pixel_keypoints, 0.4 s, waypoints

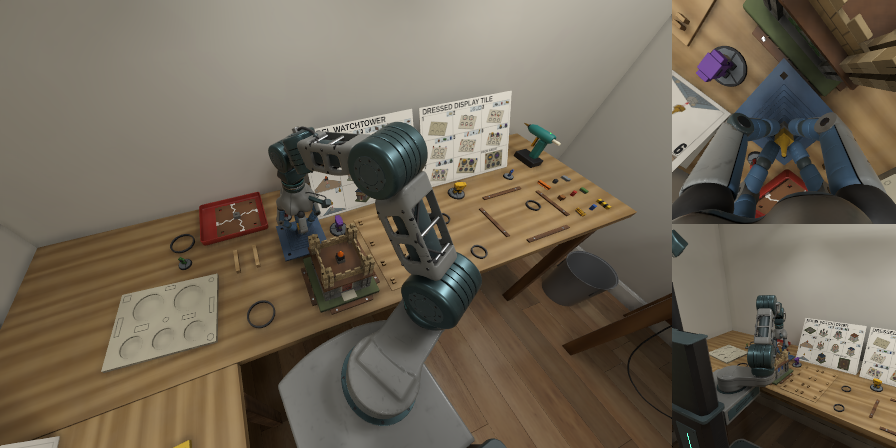R -111 2 813, 1 65 76, -94 26 -22, 24, tips 0 -21 158, 21 0 158, 0 22 157, -23 0 157. Base. Camera 705, 0 -65 -76

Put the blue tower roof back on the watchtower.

R460464515467503511461505516t500506498i492500497m500493498r507500498 B500500500
